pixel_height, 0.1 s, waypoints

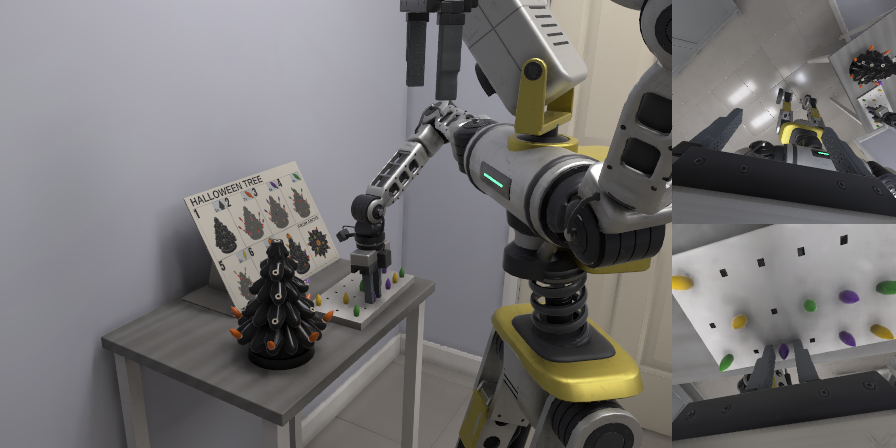R 84 632 1281, 6 100 -4, 50 1 86, 26. L 104 78 691, 0 100 0, -14 0 99, 110. Base. Camera 669, 0 34 94, 100 0 0

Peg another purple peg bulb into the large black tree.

R372294037499500500474 L429081590 B500500500
